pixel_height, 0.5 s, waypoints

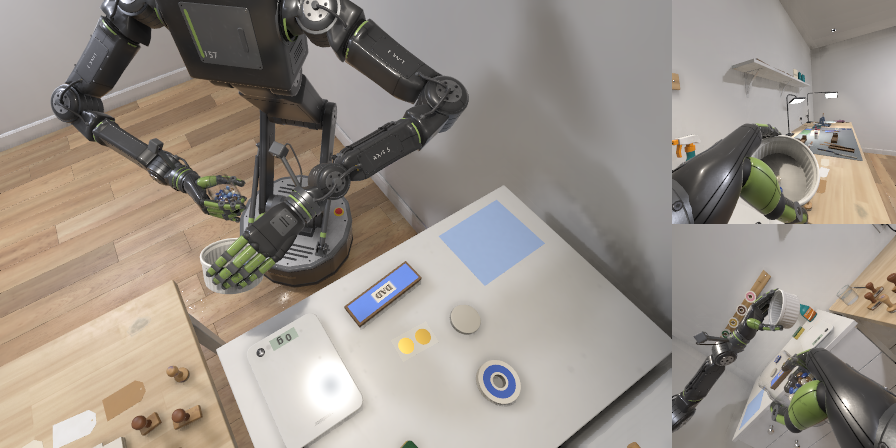R -257 658 503, 100 -1 9, 9 1 -100, 36, tips 16 28 123, 21 94 127, 4 62 125, -12 75 121, -28 98 106. L -216 576 294, -75 62 -23, 20 55 81, 96, tips 14 8 123, 21 -113 120, 4 -110 124, -12 -107 121, -28 -103 103. Camera 799, -4 85 52, 100 5 0

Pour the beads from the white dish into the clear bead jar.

R238190142500500500485t498513497i500499500m501495498r500500500l502498501 L215223235471549489494t498468501i500525506m500521502r501510502
